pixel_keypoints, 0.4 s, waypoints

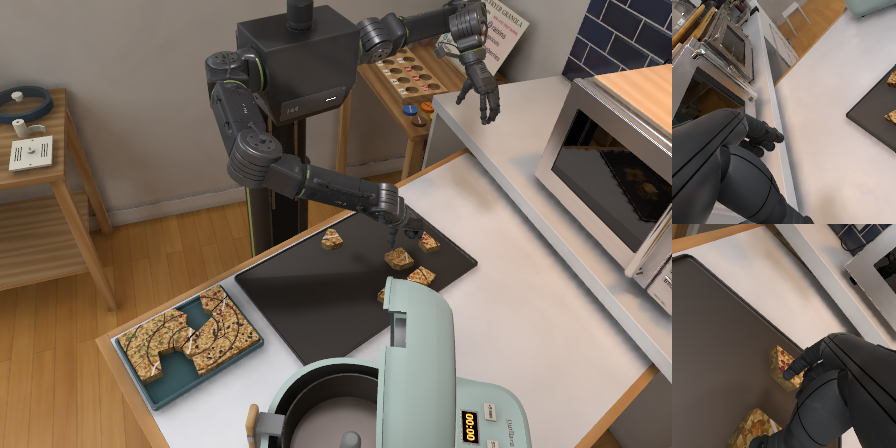R 169 37 1291, -4 72 69, 84 -35 42, 40, tips 12 4 104, 12 75 106, 6 37 62, -9 34 55, -18 33 49. L 342 -284 1288, -5 71 70, -53 -62 58, 81, tips 13 10 103, 18 -89 104, 3 -90 105, -11 -90 102, -24 -88 86. Base. Camera 991, 5 -70 -71

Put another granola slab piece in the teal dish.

R601461523583519523601506523t500499500i500500500m500500500r500500500l500500500 L646264500 B500500500
